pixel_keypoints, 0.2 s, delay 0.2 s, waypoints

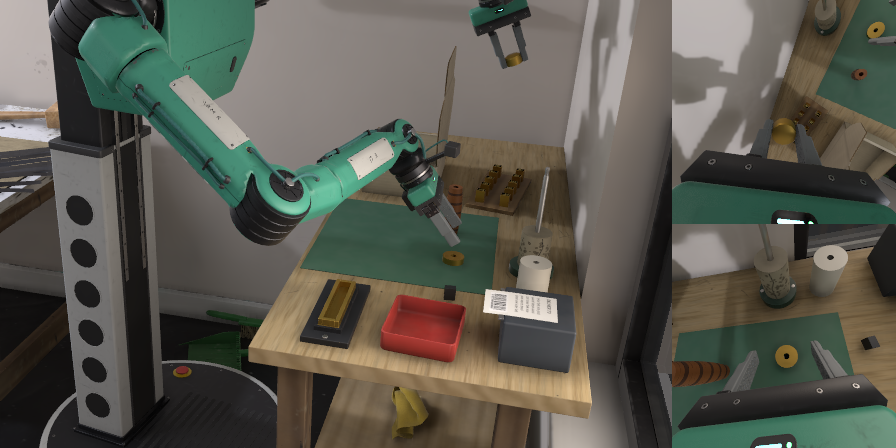R 226 11 1549, 57 78 24, -17 40 -90, 77. L 361 -338 1639, 37 85 36, -93 32 20, 33. Base. Camera 716, 4 -91 -42

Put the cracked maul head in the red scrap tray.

R612436493654485490654518486 L657168501665258500685246501 B500500500
